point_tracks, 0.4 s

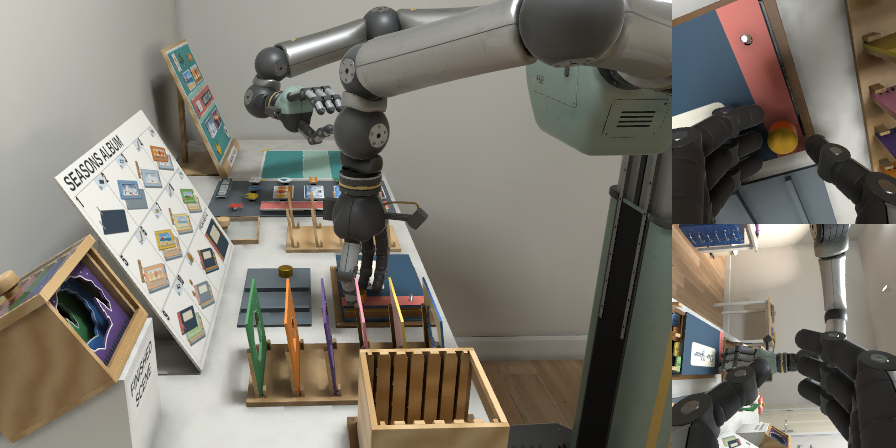R -16 -201 1227, 62 29 -73, 2 -94 -35, 20, tips 0 -20 145, 23 18 146, 0 18 147, -23 18 147. L 32 93 956, -1 94 34, -34 32 -88, 33, tips 0 26 145, 23 -24 146, 0 -25 147, -23 -24 147. Base. Camera 471, 1 -94 -35
0: (290.6, 107.6, 1.314)
1: (326.5, 127.6, 1.234)
2: (326.9, 107.0, 1.220)
3: (0.000, -0.020, 0.145)
4: (0.023, 0.018, 0.146)
5: (0.000, 0.018, 0.147)
6: (-0.023, 0.018, 0.147)
10: (358.6, 208.9, 0.915)
11: (351.1, 292.9, 0.933)
12: (362.3, 278.3, 0.980)
13: (0.000, 0.026, 0.145)
14: (0.023, -0.024, 0.146)
15: (0.000, -0.025, 0.147)
16: (-0.023, -0.024, 0.147)
base: (0.000, 0.000, 0.000)

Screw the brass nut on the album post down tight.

0: (290.6, 107.7, 1.314)
1: (326.5, 127.8, 1.233)
2: (326.9, 107.0, 1.220)
10: (360.3, 209.6, 0.915)
11: (369.2, 292.8, 0.936)
12: (347.5, 279.7, 0.977)
16: (-0.023, -0.024, 0.146)
